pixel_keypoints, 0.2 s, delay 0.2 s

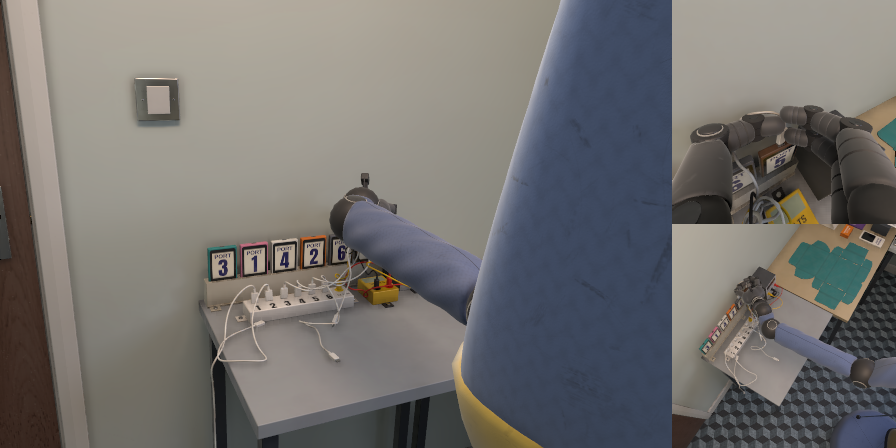R 85 -20 1435, 13 7 99, 99 4 -13, 0, tips 0 -10 158, 15 4 159, -15 11 161. Base. Camera 602, 4 -95 -31

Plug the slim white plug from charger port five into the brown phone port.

R528488496528490497536491497t500509494i500495497m500489494 B500500500
